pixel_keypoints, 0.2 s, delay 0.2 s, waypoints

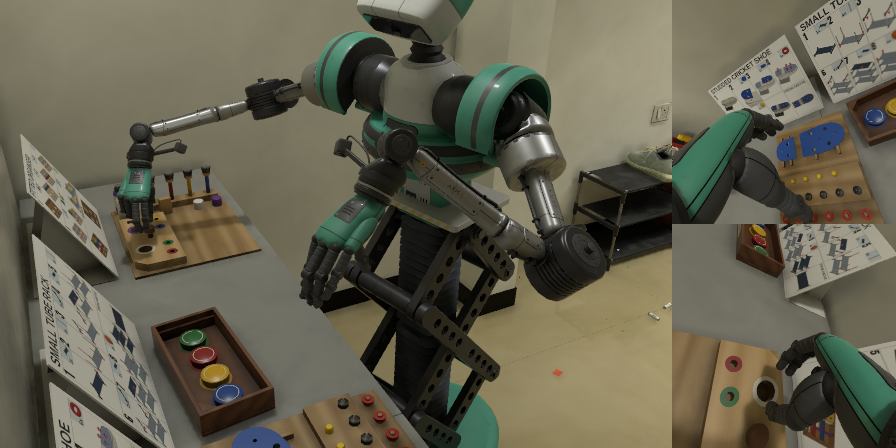R -477 -3 1620, 0 89 46, 0 46 -89, 42, tips 15 18 125, 24 75 125, 7 75 125, -10 40 66, -21 39 60. L 2 85 983, 1 89 46, 76 -31 57, 96, tips 15 12 123, 21 -106 124, 4 -106 125, -13 -107 122, -28 -104 102. Base. Camera 844, -1 -89 -46

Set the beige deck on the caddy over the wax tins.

R307423535315478535313495533t500500499i500500501m500499500r500500499l500500500 L500476500 B500500500
